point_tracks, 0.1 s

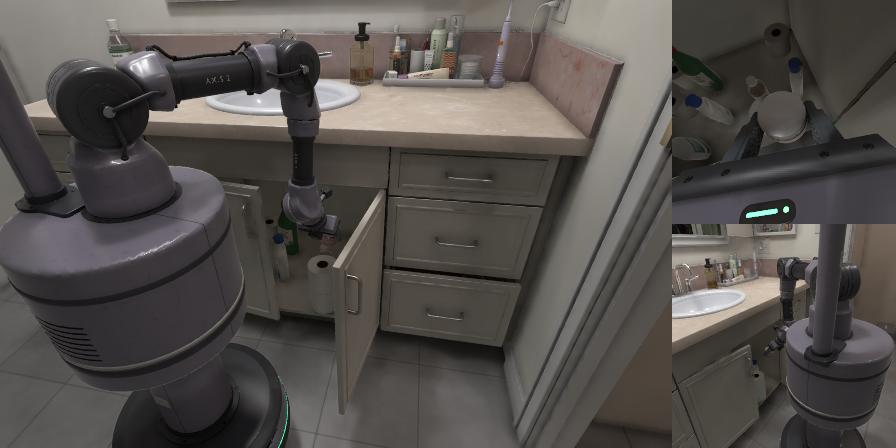R -21 35 1143, 23 32 92, 94 16 -30, 56. Camera 1043, -3 -84 -55
0: (317.5, 221.9, 1.033)
1: (317.0, 232.1, 1.154)
2: (339.7, 236.3, 1.132)

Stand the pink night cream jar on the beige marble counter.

0: (321.4, 211.4, 0.986)
1: (321.2, 223.6, 1.106)
2: (342.3, 227.1, 1.087)
